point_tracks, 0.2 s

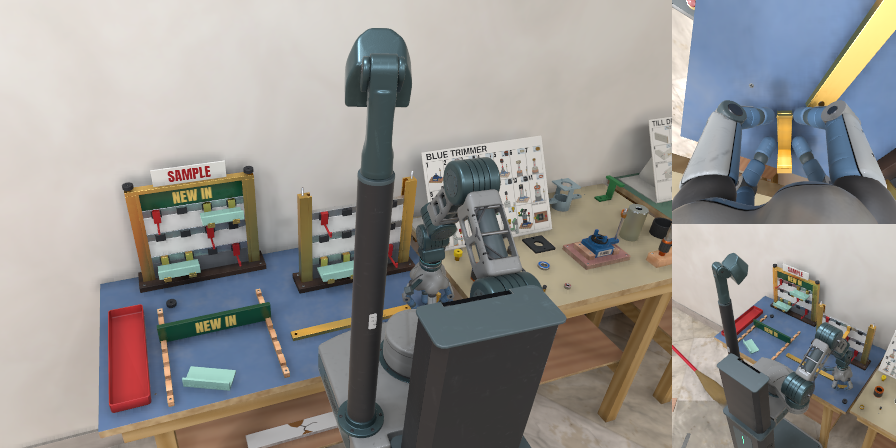R 262 237 1601, 5 79 61, -5 -61 79, 41, tips 0 -30 157, 30 0 158, 0 29 157, -30 0 157. Base. Camera 1096, 2 -83 -55
0: (428.5, 274.6, 1.529)
1: (428.1, 313.2, 1.577)
2: (424.3, 297.9, 1.626)
3: (0.000, -0.030, 0.157)
4: (0.030, 0.000, 0.158)
5: (0.000, 0.029, 0.157)
6: (-0.030, 0.000, 0.157)
base: (0.000, 0.000, 0.000)

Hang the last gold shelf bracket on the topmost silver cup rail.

0: (428.4, 275.2, 1.530)
1: (427.9, 313.7, 1.579)
2: (424.1, 298.4, 1.627)
3: (0.000, -0.031, 0.157)
4: (0.030, 0.000, 0.157)
5: (0.000, 0.030, 0.157)
